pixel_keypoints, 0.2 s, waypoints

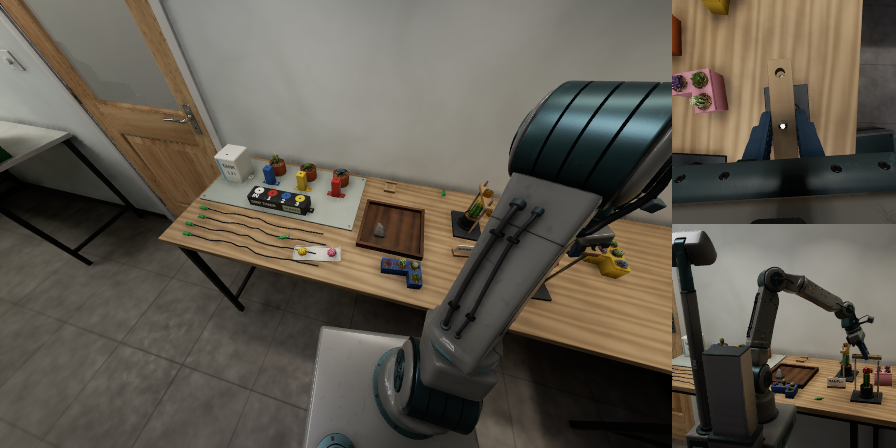R 599 60 571, 42 63 66, -15 76 -64, 23. Base. Camera 682, 0 -64 -77

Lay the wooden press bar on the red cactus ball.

R743493516726529509733546518 B500500500
